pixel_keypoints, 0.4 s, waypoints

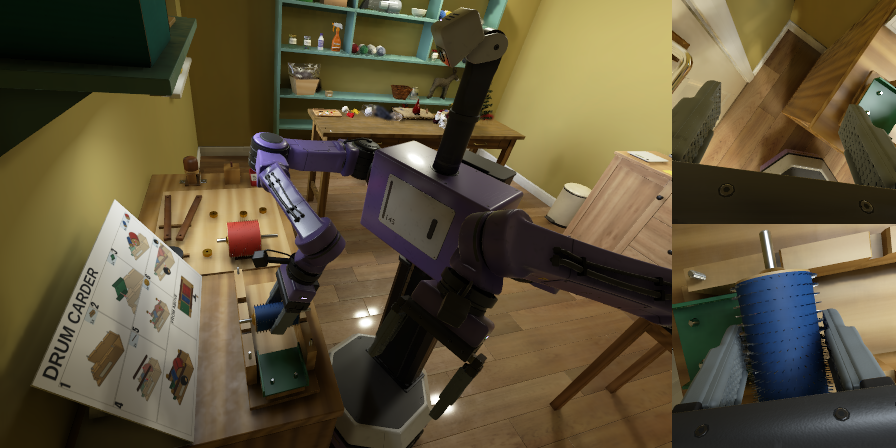R -128 195 698, -48 78 41, -32 -59 74, 60. L 95 201 436, -48 85 21, -66 -51 55, 94. Base. Camera 698, 13 -80 -58

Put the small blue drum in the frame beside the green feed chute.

R462592534442670535436630524 L619615501 B500500500
